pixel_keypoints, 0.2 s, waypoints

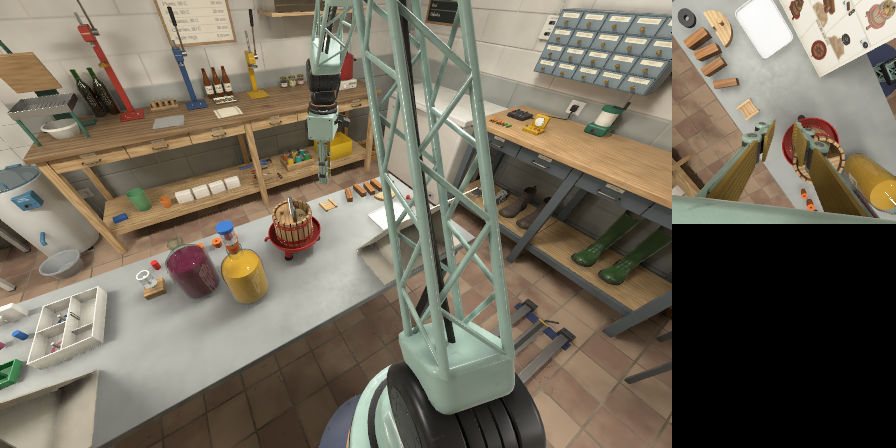R -42 -189 963, -1 73 68, -16 67 -72, 36. Camera 1588, 0 -72 -69

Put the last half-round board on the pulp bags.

R499381533501418530498429533
